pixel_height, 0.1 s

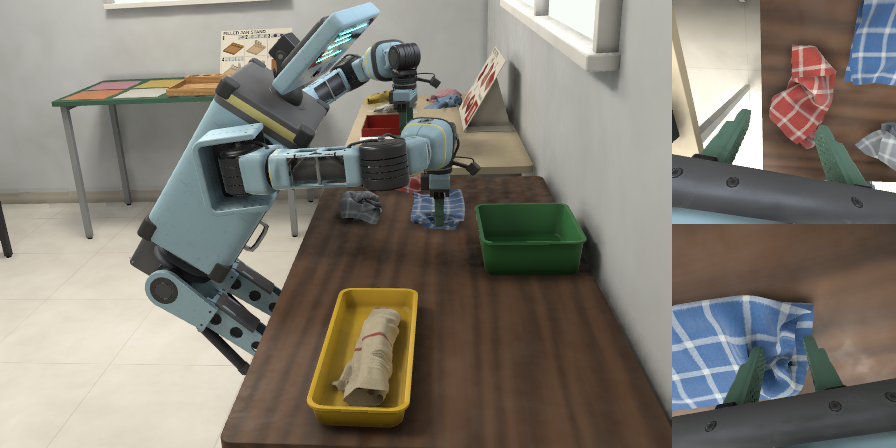R 220 625 1656, -1 100 1, -11 1 -99, 42. L 175 484 2013, 1 100 0, -30 0 -95, 70. Base. Camera 645, -2 35 93, 100 6 0

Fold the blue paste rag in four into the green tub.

R438217020499500499500 L406129161 B500500500
